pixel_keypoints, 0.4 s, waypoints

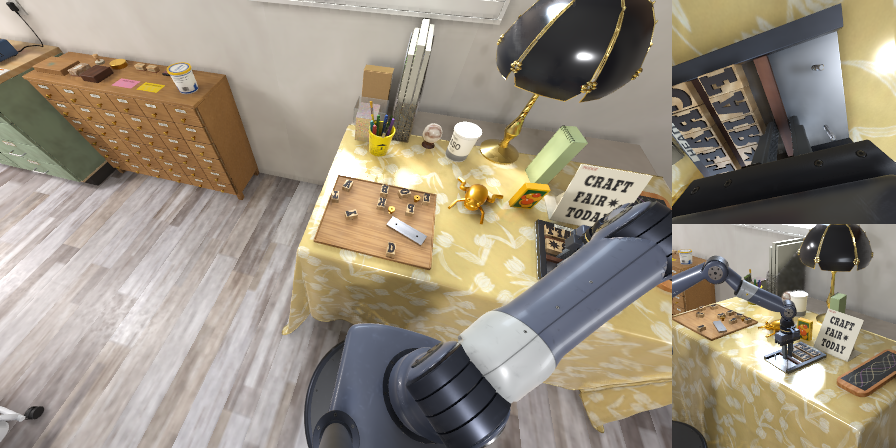R 713 116 797, 2 55 83, -37 78 -51, 20. Base. Camera 751, 0 -56 -83

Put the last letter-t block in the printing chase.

R762517471 B500500500
